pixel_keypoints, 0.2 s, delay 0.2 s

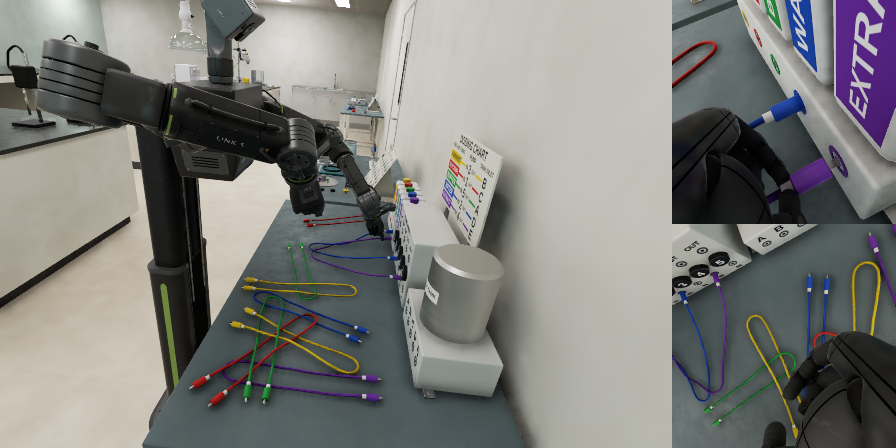R -60 -63 770, -21 -11 97, 33 93 18, 11, tips 14 23 91, 15 56 92, 5 37 62, -8 34 55, -18 33 50. L 182 64 1350, 30 94 18, -5 21 -98, 0, tips 15 -30 91, 16 -44 92, 6 -38 53, -9 -36 47, -18 -35 43. Base. Camera 628, 9 -91 -41

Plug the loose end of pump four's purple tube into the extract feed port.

R481459501469446500474466500t500500500i500499500m500500500r499500500l500500501 L537479500548523495548520503t501491495i502509494m500500501r500501500l500501500 B500500500
